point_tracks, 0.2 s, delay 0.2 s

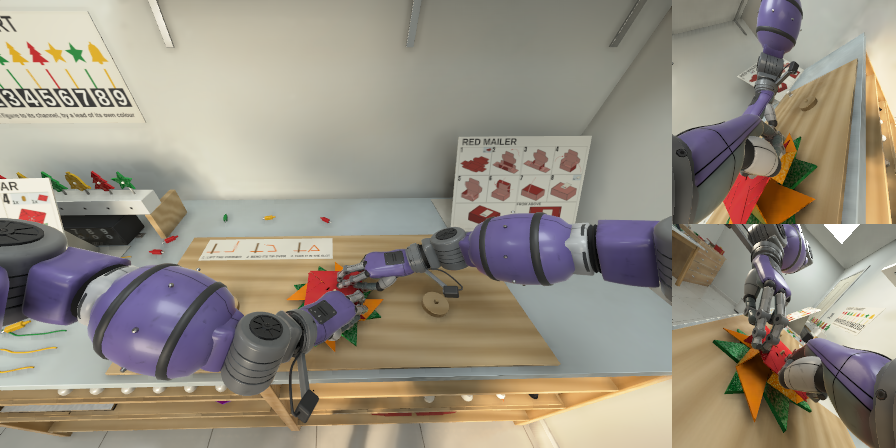R 69 157 555, -37 65 67, -93 -28 -25, 16, tips 27 79 96, 23 110 123, 6 110 124, -10 41 66. L 14 213 461, 15 59 80, -70 63 -34, 14, tips 27 -78 96, 23 -106 124, 7 -108 125, -10 -40 66. Base. Head 0 41. Camera 514, 0 -76 -65
0: (388.6, 260.6, 0.475)
1: (369.3, 287.9, 0.560)
2: (356.4, 284.8, 0.551)
3: (0.027, 0.079, 0.096)
4: (0.023, 0.110, 0.123)
5: (0.006, 0.110, 0.124)
6: (-0.010, 0.041, 0.066)
10: (332.7, 310.2, 0.365)
11: (336.0, 332.9, 0.455)
12: (347.3, 320.0, 0.466)
13: (0.027, -0.078, 0.096)
14: (0.023, -0.106, 0.124)
15: (0.007, -0.108, 0.125)
16: (-0.010, -0.040, 0.066)
base: (0.000, 0.000, 0.000)
head: (0.001, 0.712)

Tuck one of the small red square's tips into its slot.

0: (387.2, 262.3, 0.478)
1: (366.8, 288.9, 0.561)
2: (359.5, 287.4, 0.557)
3: (0.026, 0.079, 0.096)
4: (0.023, 0.106, 0.125)
5: (0.007, 0.103, 0.125)
10: (337.2, 315.9, 0.372)
11: (337.4, 334.7, 0.465)
12: (348.2, 322.6, 0.476)
14: (0.024, -0.106, 0.124)
15: (0.007, -0.106, 0.126)
16: (-0.010, -0.040, 0.065)
